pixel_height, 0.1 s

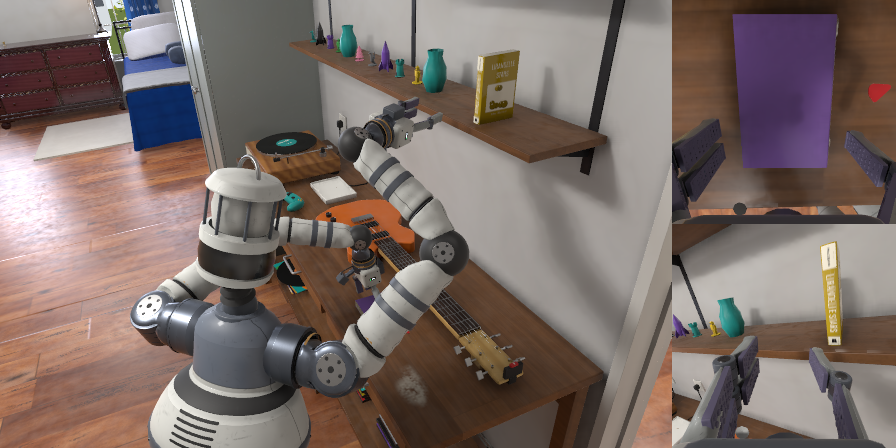R 173 343 1068, 69 0 72, 71 19 -68, 55. L 44 897 1092, 13 99 5, 35 0 -94, 120. Camera 929, -4 50 87, 100 7 0

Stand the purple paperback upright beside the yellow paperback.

R423113586 L372302032500500500501
